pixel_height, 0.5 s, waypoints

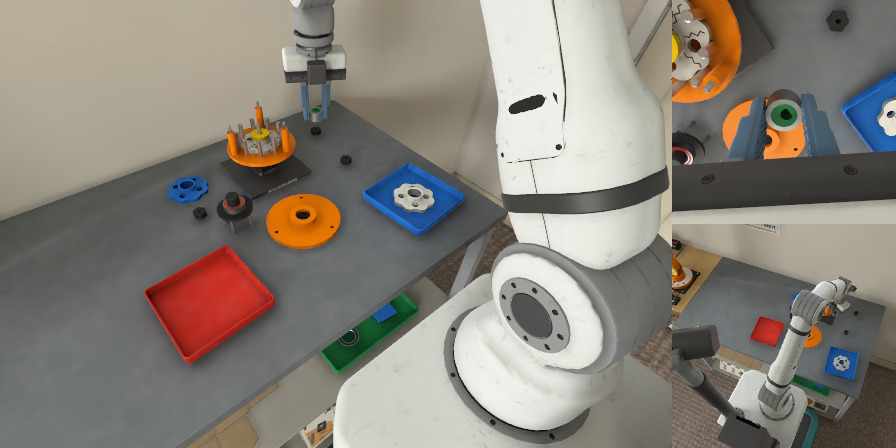R -39 373 677, -1 100 0, 99 1 16, 27. Base. Camera 541, 0 72 70, 100 0 0

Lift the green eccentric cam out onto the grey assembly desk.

R339164043500500499490 B500500500
